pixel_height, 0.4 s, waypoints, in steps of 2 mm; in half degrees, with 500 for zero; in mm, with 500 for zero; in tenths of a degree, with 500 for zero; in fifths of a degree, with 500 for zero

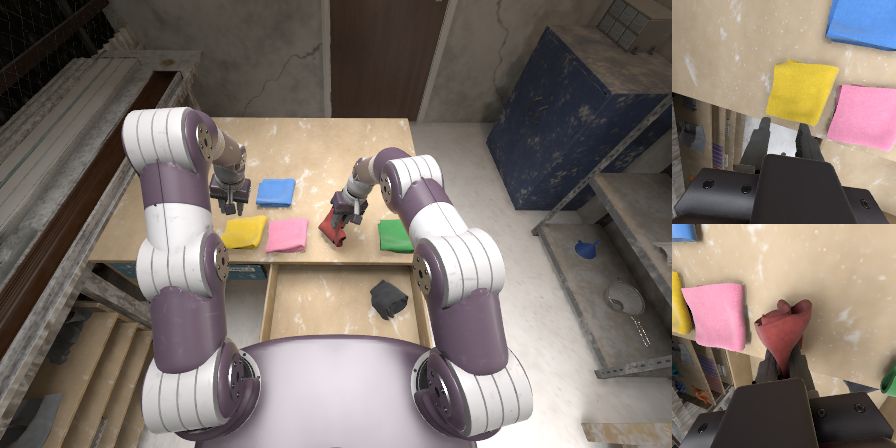R 7 746 520, -33 94 -8, 92 34 20, 17. L -301 661 513, -26 96 6, 97 26 1, 35. Base. Head 0 55. Camera 1651, 0 82 57, 100 0 0

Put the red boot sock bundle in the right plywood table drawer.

R337222457500500500492 L231208495 B500500500 E499500
